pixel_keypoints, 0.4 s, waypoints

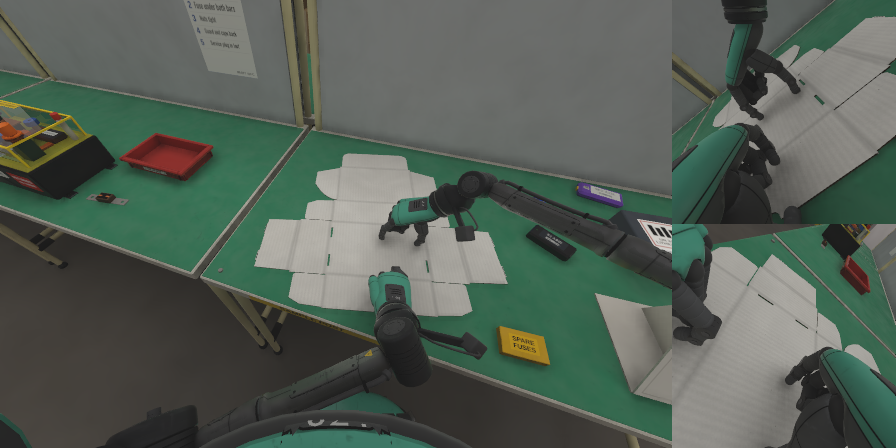R 159 40 631, 0 62 78, -97 -19 15, 48, tips 10 5 124, 13 91 125, 6 44 73, -10 41 65, -22 39 58. L 118 164 547, 1 47 88, -12 88 -46, 30, tips 17 -15 107, 16 -76 108, 6 -44 74, -10 -40 66, -22 -39 59. Base. Head 0 46. Camera 530, 0 -63 -77

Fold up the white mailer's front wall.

R574483521577535515548526517t505497501i502501500m500500500r500500500l501500499 L568561484555600494555575483t499494498i500500500m500500499r500500500l500500500 B500500500 E500500
